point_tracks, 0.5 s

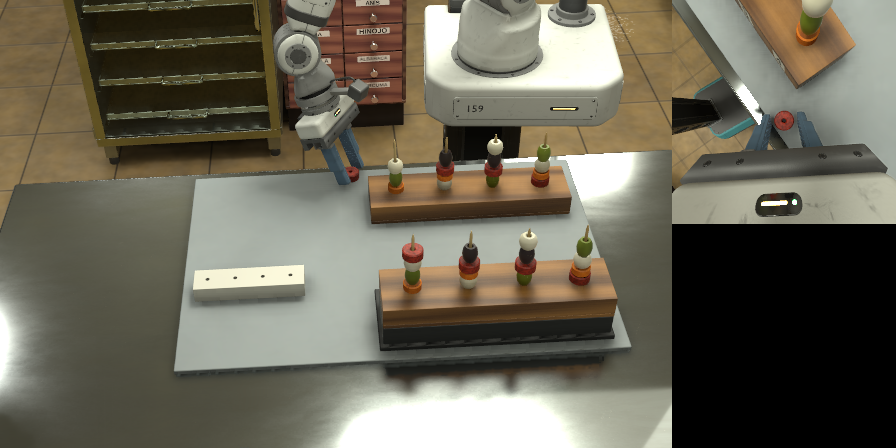R 22 -90 1639, 37 81 46, -47 59 -65, 37. Camera 1930, -4 -76 -65
0: (320.9, 105.5, 1.583)
1: (356.2, 158.8, 1.658)
2: (340.0, 178.2, 1.620)

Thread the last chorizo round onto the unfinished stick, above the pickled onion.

0: (320.8, 105.2, 1.583)
1: (353.3, 161.8, 1.651)
2: (342.8, 174.4, 1.626)
